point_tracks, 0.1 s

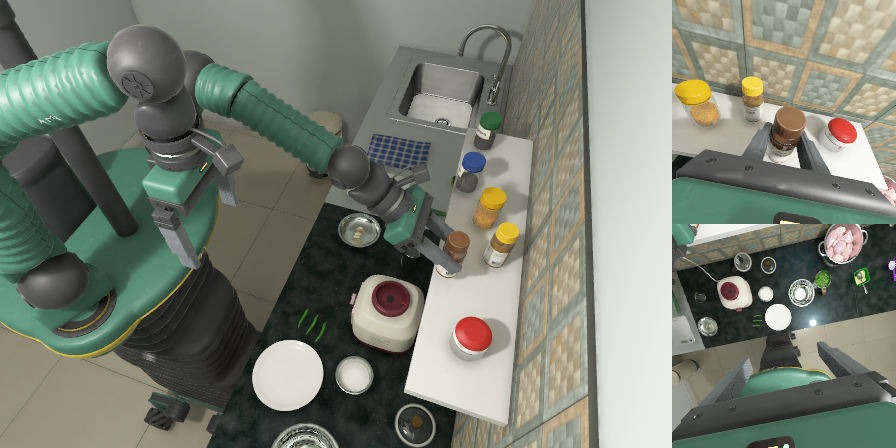R -184 4 622, 0 62 79, -30 75 -59, 110. L 219 58 778, 76 58 29, -35 74 -58, 42. Camera 1221, 0 -62 -79
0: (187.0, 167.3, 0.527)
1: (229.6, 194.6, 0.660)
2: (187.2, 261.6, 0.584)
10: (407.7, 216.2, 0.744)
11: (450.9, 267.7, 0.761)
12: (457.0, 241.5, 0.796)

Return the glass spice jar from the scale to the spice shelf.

0: (187.2, 167.7, 0.527)
1: (229.7, 194.9, 0.660)
2: (187.3, 262.0, 0.583)
10: (439.3, 226.3, 0.734)
11: (484.0, 275.1, 0.753)
12: (487.6, 252.4, 0.783)
